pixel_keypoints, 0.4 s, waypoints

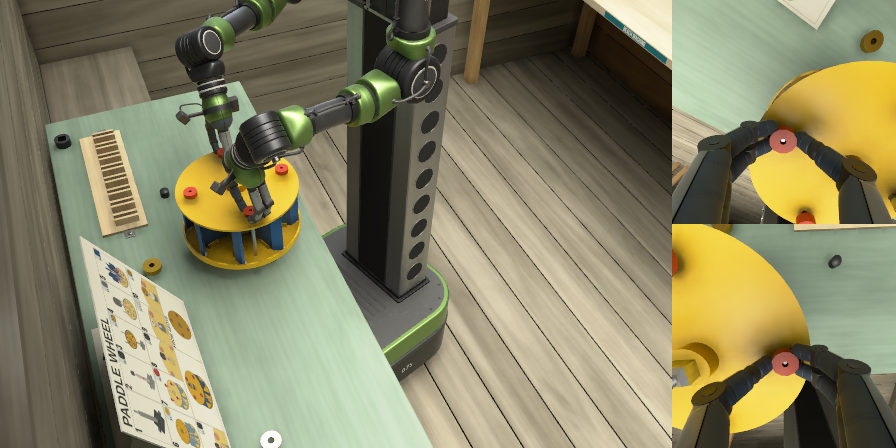R -247 -159 1620, 1 69 72, -42 -66 63, 19, tips 0 -19 145, 12 16 146, -12 18 146. L -174 -28 1490, 1 71 71, -74 -47 48, 19, tips 0 19 145, 12 -16 146, -12 -18 146. Base. Camera 1230, -1 -70 -71

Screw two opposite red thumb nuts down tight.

R381324501386395502389386498t500515494i500490496m500488496 L407410498413472498414483500t500484494i500508497m500512496 B500500500
